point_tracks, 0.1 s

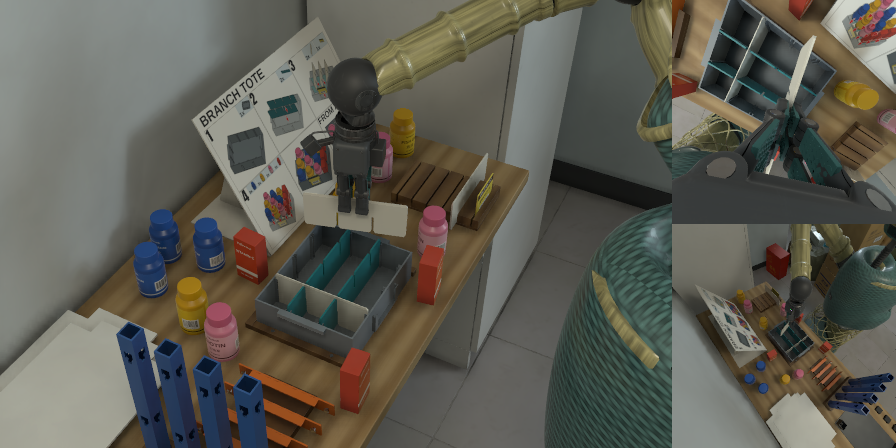R 31 -37 1516, 1 74 67, 22 -65 72, 2. Base. Camera 1187, -1 -74 -67
0: (353.7, 144.3, 1.436)
1: (351.9, 205.4, 1.508)
2: (354.5, 197.1, 1.524)
base: (0.000, 0.000, 0.000)

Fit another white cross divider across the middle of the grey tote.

0: (340.4, 163.5, 1.431)
1: (338.4, 223.7, 1.504)
2: (342.8, 216.4, 1.518)
